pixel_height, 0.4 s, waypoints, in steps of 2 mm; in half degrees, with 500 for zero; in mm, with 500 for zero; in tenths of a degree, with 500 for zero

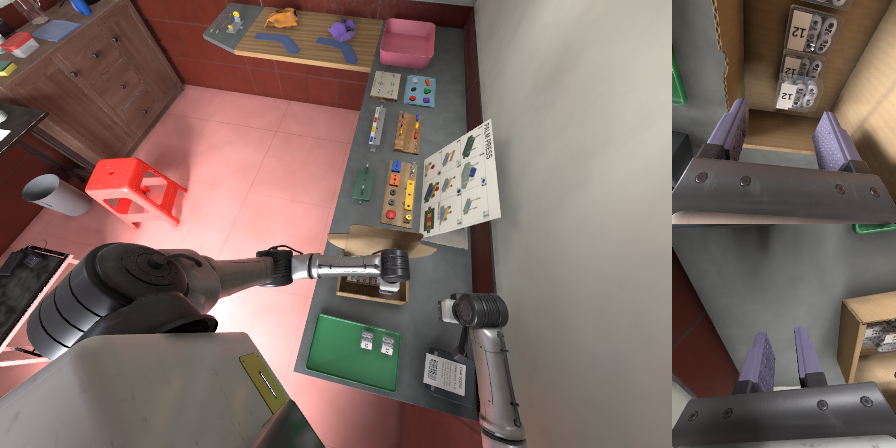R 330 712 40, 1 100 0, -99 1 15, 24. L 167 748 151, 7 100 0, 15 -1 99, 68. Base. Camera 1630, 0 90 43, 100 0 0

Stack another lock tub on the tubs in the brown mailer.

R447314459 L373328436500507501500
